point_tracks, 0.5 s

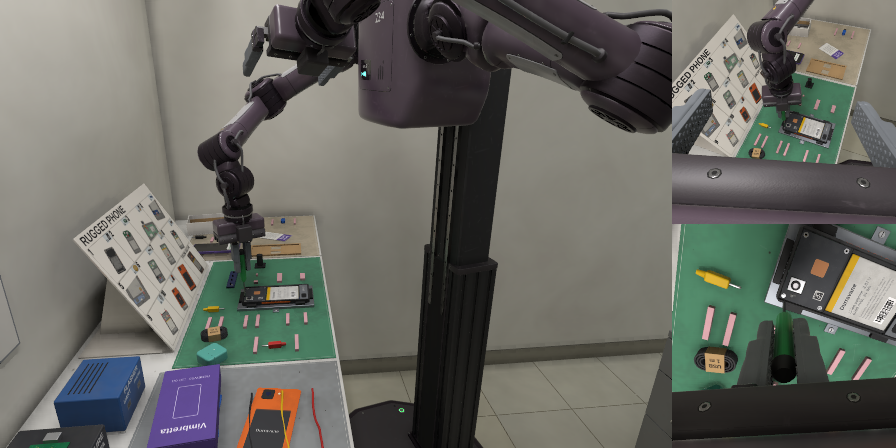R -226 101 1046, 0 94 34, 86 -17 48, 14. L -74 -232 661, -42 16 89, 90 -2 43, 110. Base. Camera 562, 0 -94 -34
0: (237.5, 217.8, 1.005)
1: (234.5, 266.4, 1.038)
2: (248.1, 263.4, 1.054)
10: (316.7, 26.6, 0.554)
11: (325.3, 76.2, 0.689)
12: (244.1, 65.2, 0.633)
base: (0.000, 0.000, 0.000)

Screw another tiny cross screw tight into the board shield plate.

0: (236.5, 218.9, 1.006)
1: (238.1, 267.5, 1.039)
2: (243.1, 264.2, 1.056)
10: (316.7, 26.4, 0.554)
11: (325.3, 76.2, 0.689)
12: (244.2, 65.1, 0.633)
